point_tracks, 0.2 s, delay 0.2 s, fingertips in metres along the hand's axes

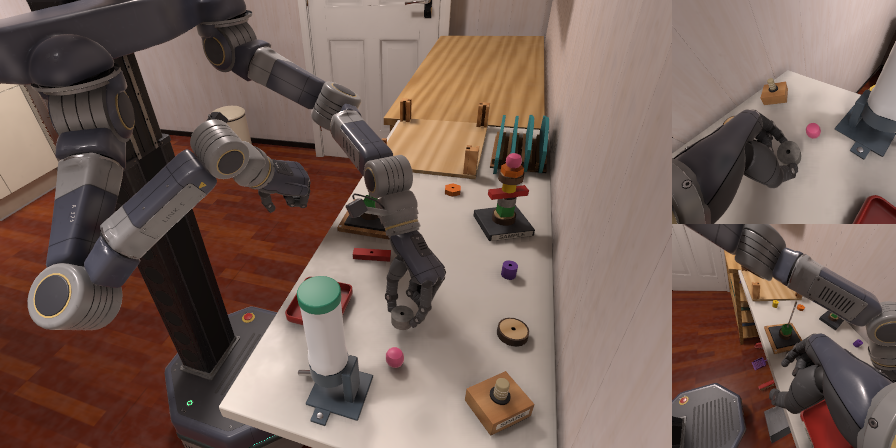R -101 -44 854, -11 56 82, 87 -35 35, 25, tips 15 19 124, 15 74 126, 6 44 74, -10 40 66, -21 39 59. L 117 152 741, -20 92 35, -69 -38 62, 18, tips 15 -23 124, 16 -69 125, 6 -44 64, -10 -41 57, -22 -41 52. Base. Camera 609, -8 -81 -59
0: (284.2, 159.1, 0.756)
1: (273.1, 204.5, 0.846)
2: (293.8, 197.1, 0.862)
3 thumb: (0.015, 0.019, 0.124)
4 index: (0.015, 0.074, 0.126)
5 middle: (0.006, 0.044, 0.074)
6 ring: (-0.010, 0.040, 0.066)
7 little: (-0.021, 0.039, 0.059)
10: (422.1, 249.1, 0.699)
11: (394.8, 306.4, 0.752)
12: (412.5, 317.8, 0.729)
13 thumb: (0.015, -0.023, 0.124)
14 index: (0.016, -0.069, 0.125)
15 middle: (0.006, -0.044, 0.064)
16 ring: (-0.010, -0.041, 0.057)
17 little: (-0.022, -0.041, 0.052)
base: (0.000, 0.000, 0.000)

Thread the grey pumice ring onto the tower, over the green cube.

0: (284.3, 158.9, 0.756)
1: (273.1, 204.4, 0.847)
2: (293.9, 197.0, 0.862)
3 thumb: (0.015, 0.019, 0.125)
10: (418.4, 202.3, 0.708)
11: (394.0, 263.0, 0.760)
12: (403.8, 269.4, 0.744)
13 thumb: (0.016, -0.038, 0.120)
14 index: (0.017, -0.054, 0.122)
15 middle: (0.006, -0.044, 0.063)
16 ring: (-0.011, -0.042, 0.056)
17 little: (-0.021, -0.042, 0.051)
